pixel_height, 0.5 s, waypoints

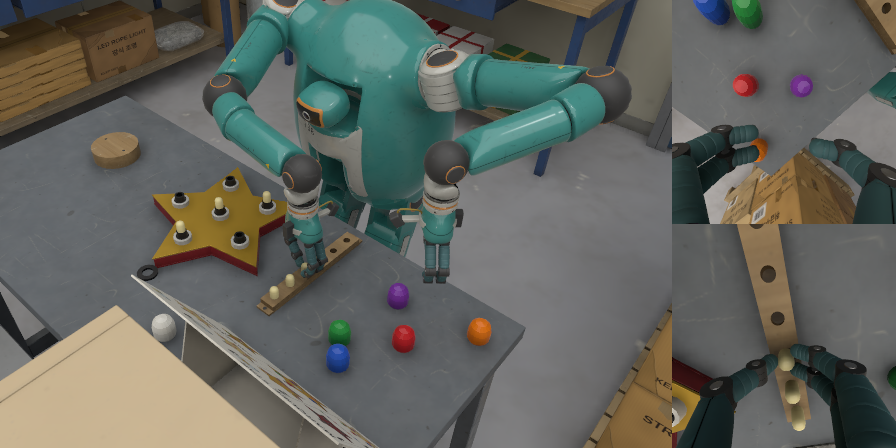R -53 908 905, 0 100 -1, 65 0 -76, 12, tips 0 -15 145, 12 15 146, -12 14 147. L 186 804 805, 1 100 1, 2 -1 100, 48, tips 0 33 129, 12 -32 131, -12 -32 131. Base. Camera 948, 1 66 75, 100 -1 0

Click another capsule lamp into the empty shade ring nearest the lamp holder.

R303260052500500500488t500519492i500486496m500485495 L429264144t500500500i500500500 B501500500
